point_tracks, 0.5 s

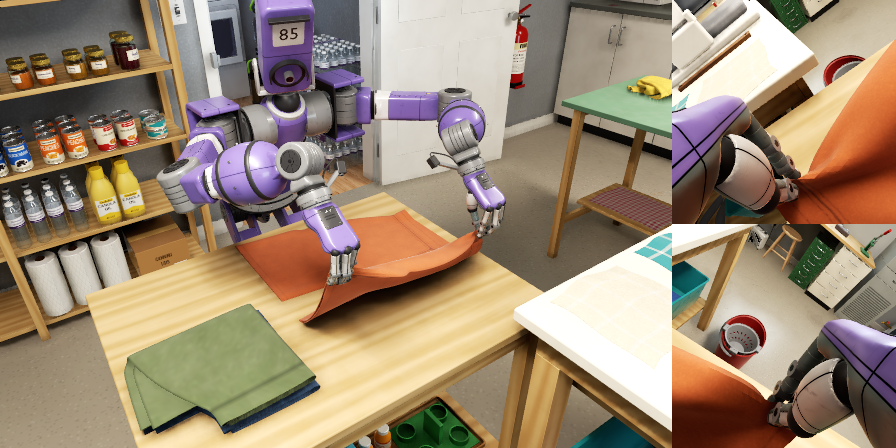R 13 94 982, 5 86 51, 53 42 -74, 0, tips 15 37 125, 21 50 125, 3 48 126, -12 47 122. L 338 16 1257, 5 86 51, -53 -41 74, 0, tips 14 -39 124, 22 -51 126, 6 -51 125, -12 -47 122. Base. Camera 1590, -5 -86 -51
0: (339.6, 217.6, 0.921)
1: (339.3, 271.4, 0.990)
2: (345.2, 276.8, 0.975)
3: (0.015, 0.037, 0.125)
4: (0.021, 0.050, 0.125)
5: (0.003, 0.048, 0.126)
6: (-0.012, 0.047, 0.122)
10: (484.2, 184.1, 1.195)
11: (476.3, 228.1, 1.264)
12: (482.5, 231.7, 1.250)
13: (0.014, -0.039, 0.124)
14: (0.022, -0.051, 0.126)
15: (0.006, -0.051, 0.125)
16: (-0.012, -0.047, 0.122)
base: (0.000, 0.000, 0.000)

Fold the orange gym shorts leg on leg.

0: (320.2, 180.5, 0.942)
1: (321.2, 235.5, 1.012)
2: (326.6, 240.2, 0.997)
3: (0.022, 0.083, 0.097)
4: (0.017, 0.022, 0.110)
5: (0.006, 0.035, 0.118)
6: (-0.012, 0.048, 0.122)
10: (480.6, 176.2, 1.198)
11: (472.8, 220.4, 1.267)
12: (479.0, 224.0, 1.252)
13: (0.022, -0.082, 0.098)
14: (0.017, -0.022, 0.110)
15: (0.005, -0.037, 0.118)
